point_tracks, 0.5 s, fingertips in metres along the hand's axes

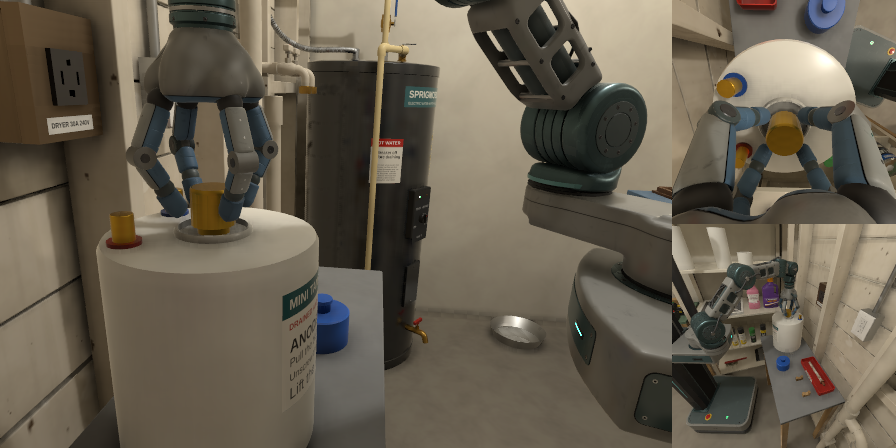R -129 -29 461, -4 96 29, 66 24 -71, 54, tips 0 -37 158, 37 0 158, 0 37 158, -36 0 157. Camera 399, 4 -96 -29
0: (204.8, 72.8, 0.426)
1: (194.6, 188.2, 0.487)
2: (228.0, 202.3, 0.435)
3 thumb: (0.000, -0.037, 0.158)
4 index: (0.037, 0.000, 0.158)
5 middle: (0.000, 0.037, 0.158)
6 ring: (-0.036, 0.000, 0.157)

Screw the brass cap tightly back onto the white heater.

0: (205.6, 72.3, 0.426)
1: (197.8, 188.7, 0.484)
2: (225.8, 200.6, 0.439)
3 thumb: (0.000, -0.032, 0.158)
4 index: (0.031, 0.000, 0.158)
5 middle: (0.000, 0.031, 0.158)
6 ring: (-0.032, 0.000, 0.158)
